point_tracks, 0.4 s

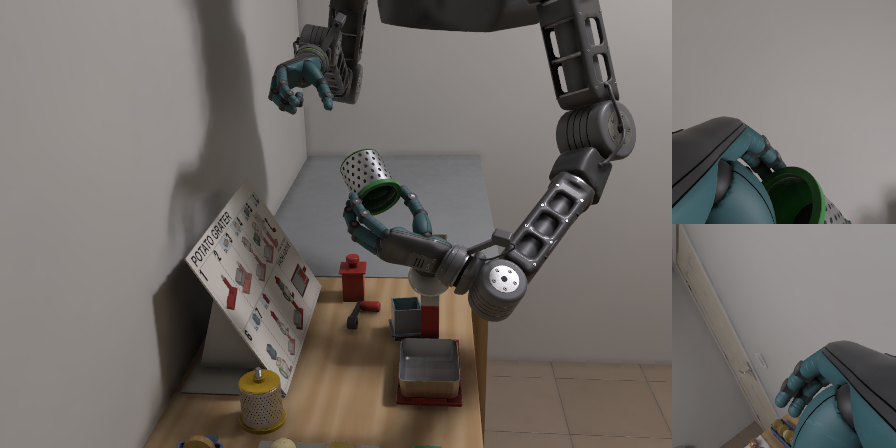R -45 -206 1240, 37 74 -56, -87 7 -49, 50, tips 15 14 124, 24 80 125, 6 79 126, -10 41 66. L 70 -41 1108, -37 -76 54, 91 -19 36, 70, tips 14 -8 125, 21 -92 126, 3 -94 126, -12 -88 122. Base. Camera 749, -5 -93 -37
0: (285.5, 59.4, 1.307)
1: (326.9, 103.0, 1.257)
2: (290.3, 102.6, 1.223)
3: (0.015, 0.014, 0.124)
4: (0.024, 0.080, 0.125)
5: (0.006, 0.079, 0.126)
6: (-0.010, 0.041, 0.066)
10: (413.8, 258.0, 1.044)
11: (406.4, 191.4, 1.124)
12: (353.8, 201.7, 1.092)
13: (0.014, -0.008, 0.125)
14: (0.021, -0.092, 0.126)
15: (0.003, -0.094, 0.126)
16: (-0.012, -0.088, 0.122)
base: (0.000, 0.000, 0.000)

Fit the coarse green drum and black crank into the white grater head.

0: (285.8, 59.5, 1.307)
1: (327.2, 103.1, 1.257)
2: (290.6, 102.7, 1.223)
4: (0.024, 0.079, 0.126)
5: (0.006, 0.080, 0.126)
10: (414.2, 257.8, 1.044)
11: (402.4, 192.0, 1.122)
12: (358.6, 200.6, 1.095)
13: (0.016, -0.044, 0.118)
14: (0.020, -0.072, 0.125)
15: (0.004, -0.082, 0.125)
16: (-0.011, -0.082, 0.122)
base: (0.023, 0.023, -0.175)
